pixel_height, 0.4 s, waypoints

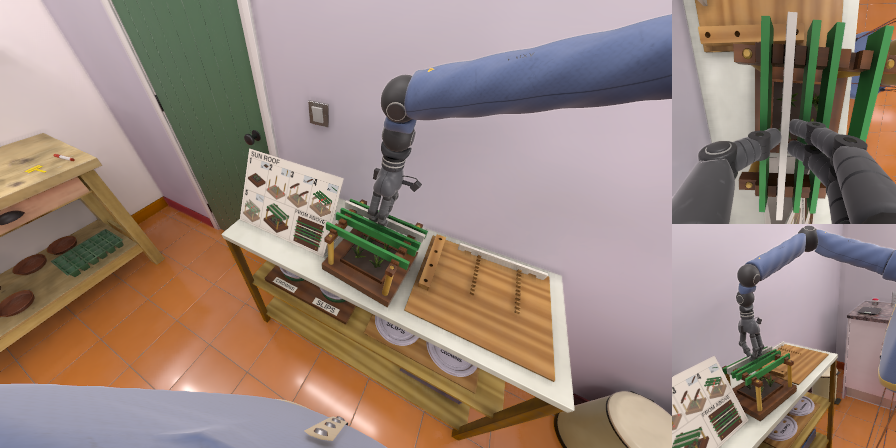R 148 538 578, -1 100 -1, -57 -2 -82, 8, tips 0 -15 176, 15 15 178, -15 15 178. Base. Camera 746, 0 71 71, 100 0 0

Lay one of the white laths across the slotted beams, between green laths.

R386207238500499500508t500496500i500503500m500503500 B500500500
